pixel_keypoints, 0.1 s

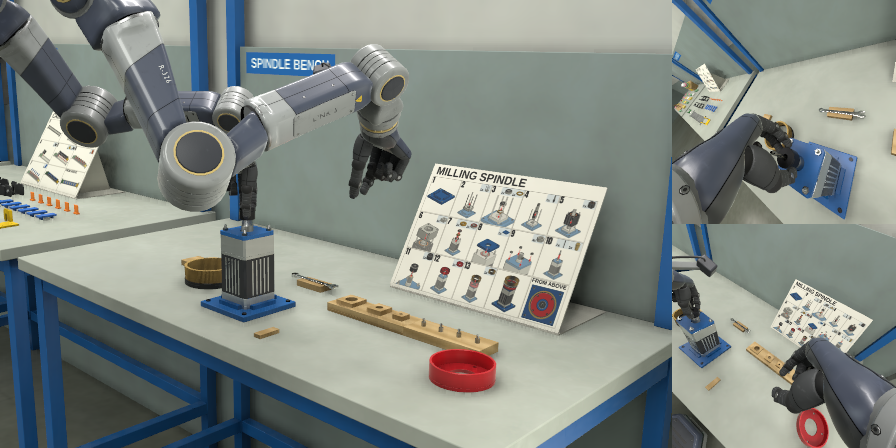R 40 -59 1304, -31 87 38, 49 -19 85, 9, tips 15 30 124, 15 65 126, 6 43 74, -10 40 66, -21 39 60. L -178 -29 1597, 0 97 22, 8 22 -97, 28, tips 14 -24 124, 24 -67 125, 6 -67 126, -10 -40 66, -22 -39 60. Base. Camera 1382, 1 -98 -22

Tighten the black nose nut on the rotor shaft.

R547345500518447498528443502t500500500i500500500m500501500r500500500l500501500 L409388500413479502408474497t501501500i500504500m501502500r500500500l500500500 B500500500
